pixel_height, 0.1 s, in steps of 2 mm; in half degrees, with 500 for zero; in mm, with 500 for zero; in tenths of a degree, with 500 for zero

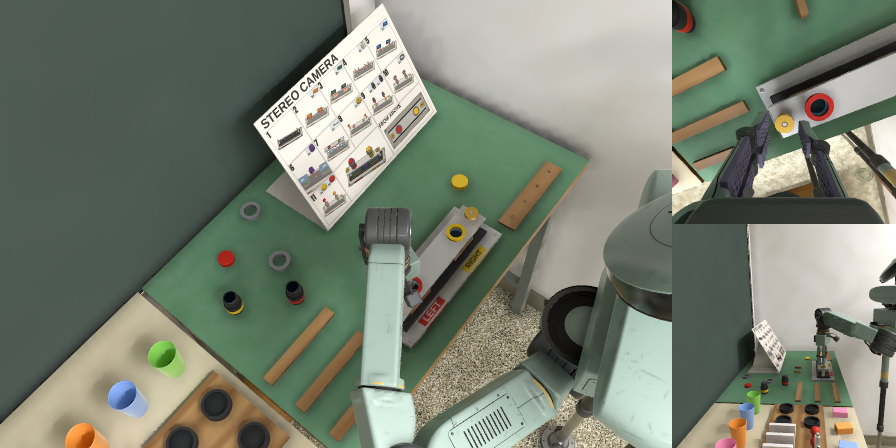R -13 1082 521, 0 100 0, 90 0 44, 37. Base. Camera 2007, -10 84 54, 99 11 0

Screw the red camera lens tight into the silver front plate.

R385291472500471500521 B500500500
